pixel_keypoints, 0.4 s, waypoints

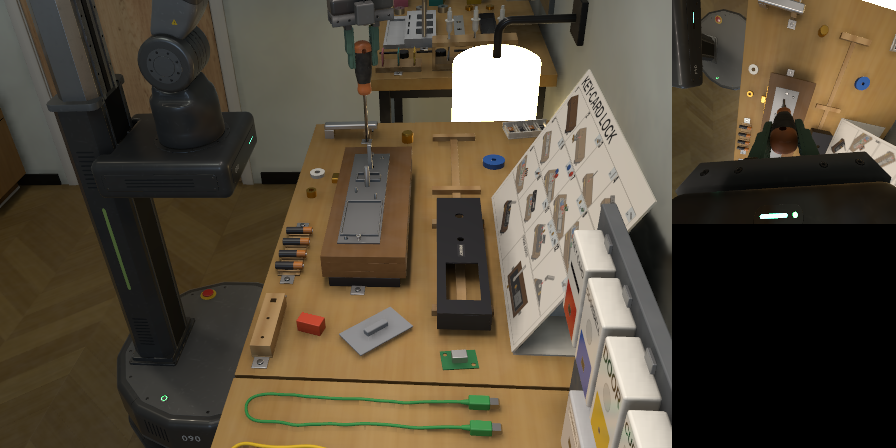R 50 -304 1231, 7 83 56, 98 -17 12, 31. Camera 721, -8 -82 -56

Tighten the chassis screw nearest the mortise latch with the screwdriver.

R525164514519265511540258515
